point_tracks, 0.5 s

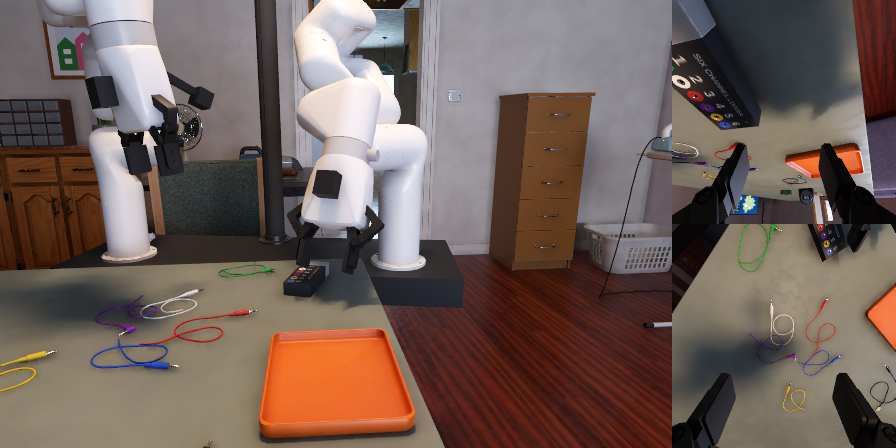R -251 -81 611, 12 96 26, 72 9 -69, 89. L -14 50 663, -18 97 -18, 90 10 -41, 67. Camera 1074, -1 -97 -24
0: (132.0, 73.3, 0.580)
1: (136.8, 164.2, 0.648)
2: (171.8, 164.4, 0.574)
10: (340.3, 180.1, 0.685)
11: (352.4, 259.9, 0.645)
12: (300.2, 252.5, 0.681)

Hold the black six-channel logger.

0: (131.9, 73.1, 0.579)
1: (136.7, 164.0, 0.648)
2: (171.7, 164.2, 0.573)
10: (311.5, 172.7, 0.738)
11: (332.1, 246.3, 0.720)
12: (281.8, 243.1, 0.741)
